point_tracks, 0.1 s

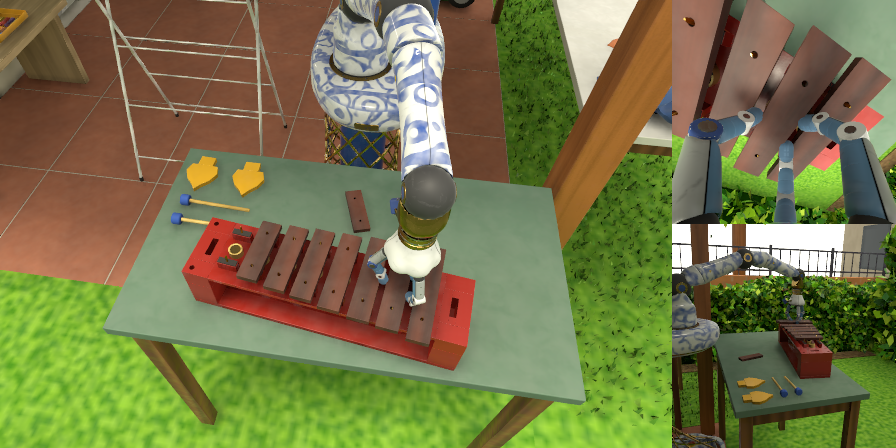R 122 106 850, -2 59 80, 96 23 -15, 41, tips 0 -36 147, 20 15 144, -20 15 145. Base. Camera 901, 0 -61 -79
0: (412.9, 245.0, 0.754)
1: (386.2, 277.9, 0.855)
2: (419.7, 286.5, 0.846)
3: (0.000, -0.036, 0.147)
4: (0.020, 0.015, 0.144)
5: (-0.020, 0.015, 0.145)
base: (0.000, 0.000, 0.000)

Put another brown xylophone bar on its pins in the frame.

0: (412.9, 245.5, 0.755)
1: (390.0, 279.3, 0.855)
2: (415.8, 286.0, 0.848)
3: (0.000, -0.037, 0.147)
4: (0.019, 0.015, 0.144)
5: (-0.019, 0.015, 0.145)
